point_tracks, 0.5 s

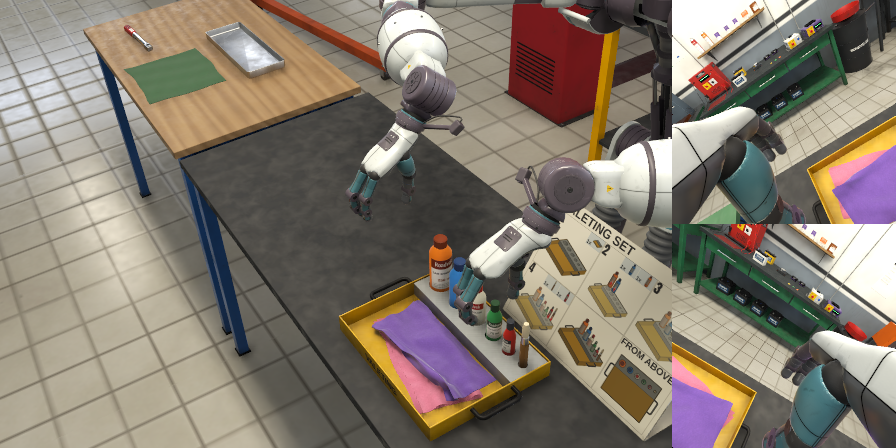R 105 -42 1618, 4 80 60, -87 32 -37, 80, tips 21 8 153, 30 108 155, 6 108 155. L 275 137 1373, 4 79 61, 88 -32 36, 80, tips 21 -7 153, 30 -108 154, 6 -108 154. Base. Camera 1288, -9 -77 -63
0: (384.9, 154.4, 1.547)
1: (404.9, 195.8, 1.637)
2: (364.6, 210.6, 1.600)
3: (0.021, 0.008, 0.153)
4: (0.030, 0.108, 0.155)
5: (0.006, 0.108, 0.155)
10: (494.7, 247.9, 1.300)
11: (511.5, 289.7, 1.391)
12: (466.3, 310.0, 1.355)
13: (0.021, -0.007, 0.153)
14: (0.030, -0.108, 0.154)
15: (0.006, -0.108, 0.154)
base: (0.000, 0.000, 0.000)

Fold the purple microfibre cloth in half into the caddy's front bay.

0: (384.1, 155.2, 1.546)
1: (404.6, 196.2, 1.637)
2: (364.1, 211.3, 1.600)
3: (0.021, 0.007, 0.153)
10: (493.7, 248.8, 1.300)
11: (510.9, 290.2, 1.391)
12: (465.6, 310.8, 1.356)
14: (0.030, -0.109, 0.154)
15: (0.006, -0.109, 0.155)
